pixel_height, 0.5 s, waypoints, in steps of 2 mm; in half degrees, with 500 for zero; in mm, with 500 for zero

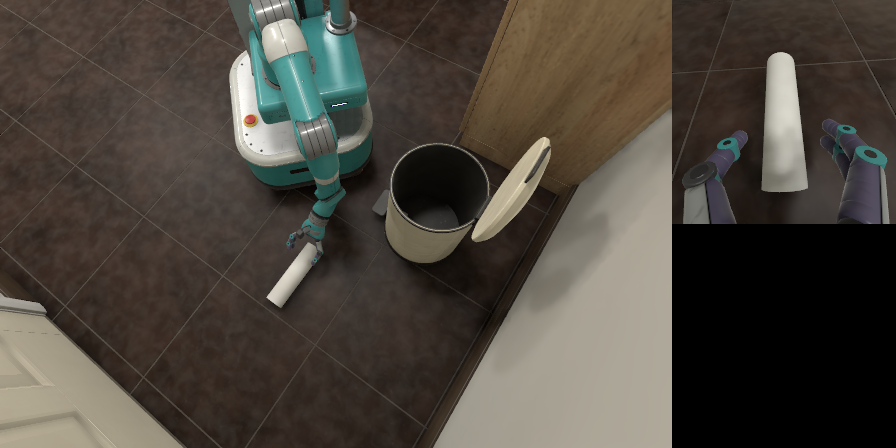R -202 1140 311, -45 65 -61, -81 0 59, 75, tips 0 -45 122, 10 45 123, -10 44 123. Camera 1230, -8 94 34, 100 8 0

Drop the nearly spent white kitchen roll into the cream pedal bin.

R303260016500499500488t500505500i500491500m500491500
